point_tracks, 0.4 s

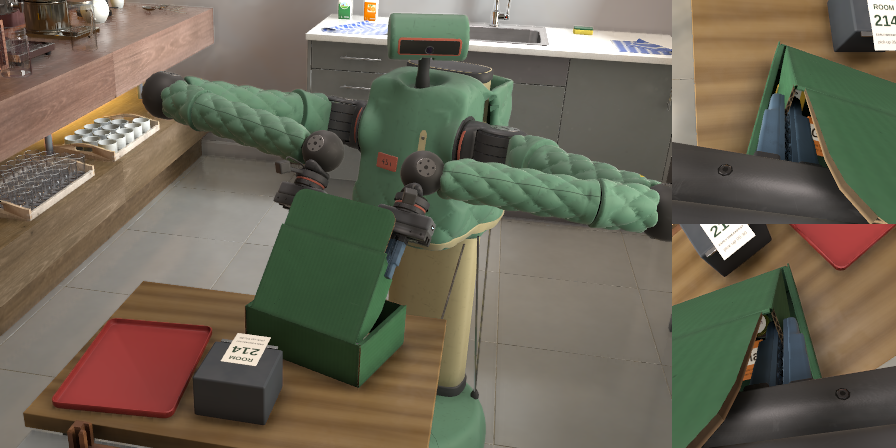R -102 38 1607, -36 91 -19, -81 -21 55, 2. L 96 90 1498, -36 91 -20, -88 -26 39, 2. Base. Camera 884, 3 -91 -41
0: (306.8, 188.5, 1.630)
1: (289.5, 242.9, 1.601)
2: (281.0, 240.5, 1.613)
10: (406.7, 213.0, 1.522)
11: (380.1, 268.7, 1.502)
12: (390.7, 272.0, 1.494)
base: (0.000, 0.000, 0.000)

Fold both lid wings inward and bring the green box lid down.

0: (319.3, 210.8, 1.695)
1: (296.3, 255.9, 1.637)
2: (288.6, 253.9, 1.647)
10: (415.2, 235.7, 1.588)
11: (385.1, 281.9, 1.539)
12: (394.4, 285.2, 1.531)
